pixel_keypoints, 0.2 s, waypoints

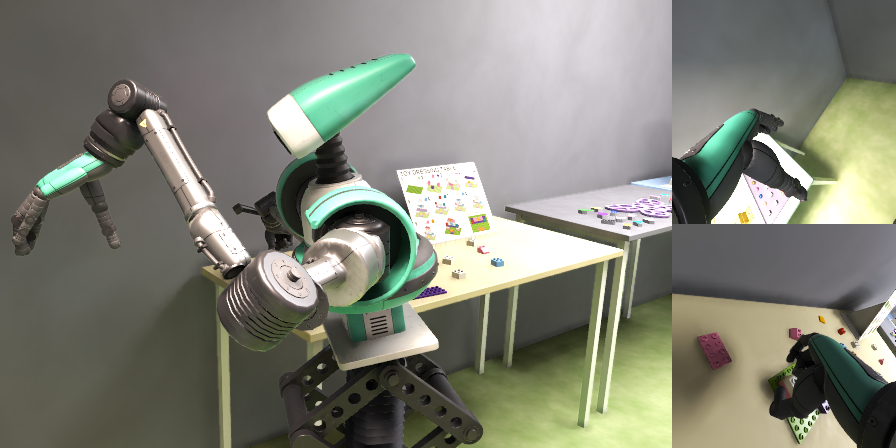R -193 102 2074, -2 96 26, 22 -25 94, 25, tips 16 19 106, 16 75 107, 6 43 74, -10 40 66, -21 39 59. L -377 26 940, -2 97 24, 99 -3 17, 96, tips 15 12 123, 21 -106 124, 4 -106 125, -13 -107 122, -28 -104 102. Base. Camera 1428, 2 -97 -25

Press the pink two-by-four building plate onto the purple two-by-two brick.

R426493503423551503429545502t500501500i500501500m500500499r500500500l500500500 L229401499278524500193528500 B500500500
